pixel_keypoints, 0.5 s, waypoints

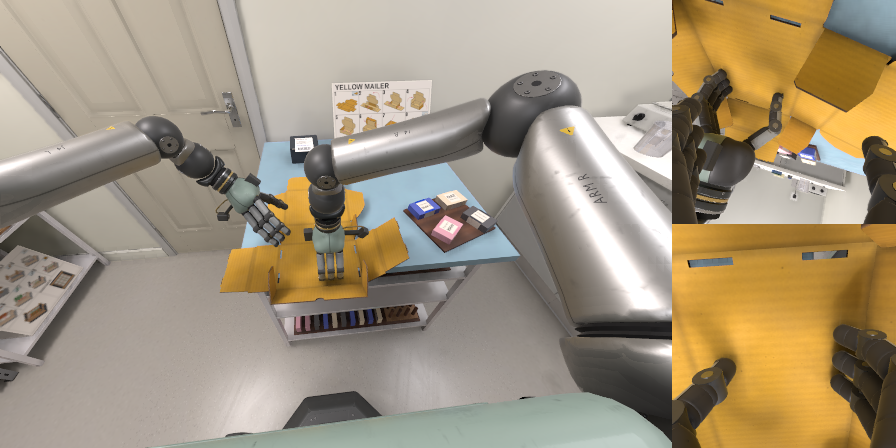R -18 102 631, 0 69 73, 10 72 -69, 79, tips 0 -49 145, 23 47 146, 0 47 146, -23 47 146. L -146 -13 608, 70 54 47, -12 -56 82, 126, tips 0 75 145, 23 -73 147, 0 -74 147, -23 -74 146. Base. Head -6 47. Camera 551, 0 -68 -73

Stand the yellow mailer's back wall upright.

R492517516492539507494578526t500501500i500503501m500496500r500498501 L399472551445479531442520532t500501500i500499500m500500500r500500500 B500500500
